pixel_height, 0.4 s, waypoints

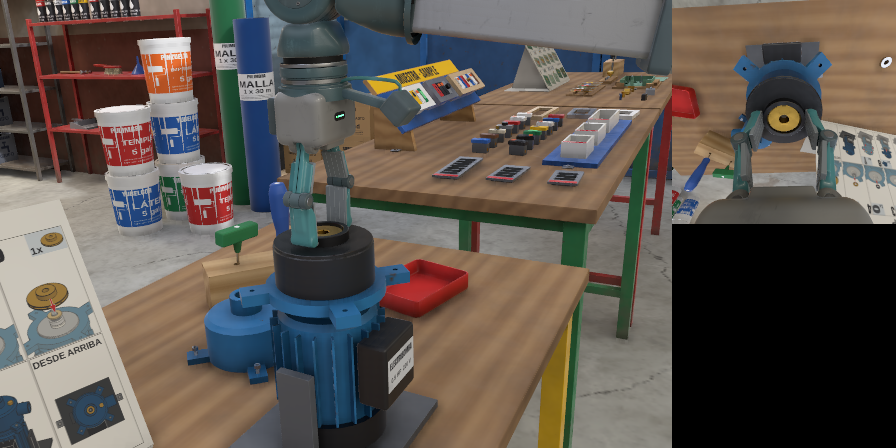R -24 199 609, 0 100 0, -51 0 -86, 53. Base. Camera 451, -2 31 95, 100 5 0

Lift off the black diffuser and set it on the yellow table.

R319185291500500500490 B500500500
